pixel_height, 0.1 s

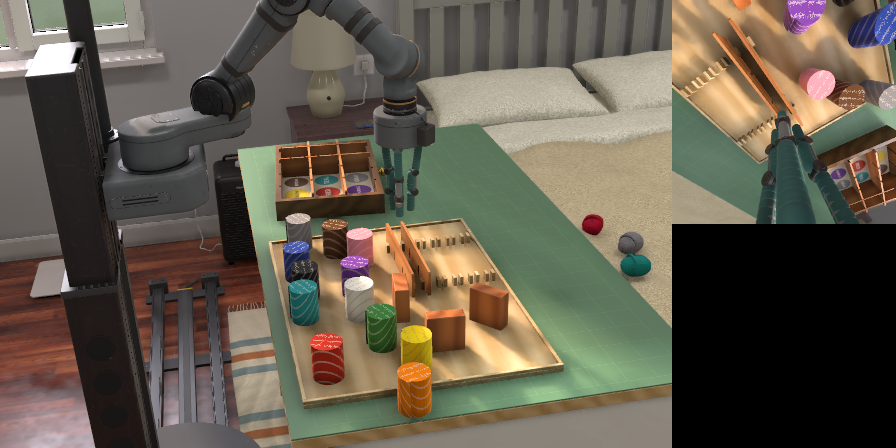R 90 740 1595, -1 100 1, -95 -1 -32, 25. Base. Camera 861, -2 44 90, 100 5 0

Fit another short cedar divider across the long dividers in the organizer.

R409216112499513500500
